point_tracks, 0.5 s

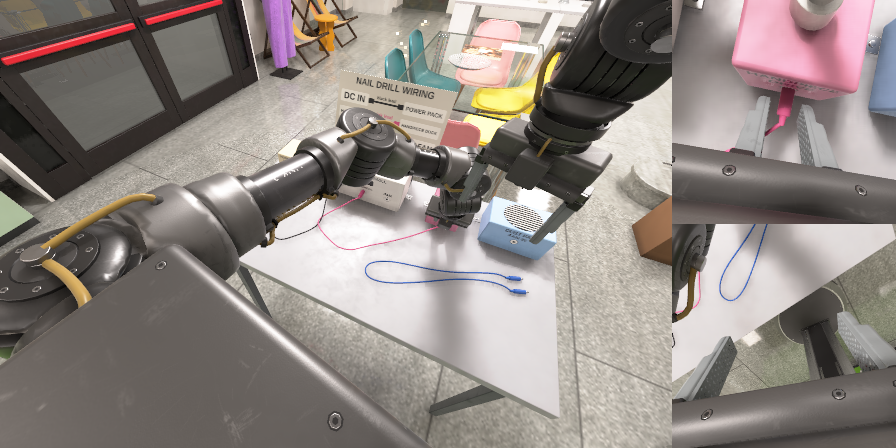R 245 -17 389, -2 66 75, 67 57 -48, 99. L 319 -12 780, 22 21 95, 89 35 -28, 28. Camera 1475, 0 -64 -77
0: (552.4, 138.8, 0.298)
1: (463.8, 191.1, 0.417)
2: (542.1, 235.3, 0.360)
10: (450.4, 208.1, 0.665)
11: (450.5, 221.6, 0.773)
12: (434.1, 216.0, 0.786)

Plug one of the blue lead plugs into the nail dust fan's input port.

0: (568.9, 160.3, 0.336)
1: (494.0, 197.6, 0.461)
2: (531.4, 249.2, 0.391)
10: (421.3, 199.8, 0.595)
11: (427.6, 222.3, 0.695)
12: (409.7, 213.6, 0.715)
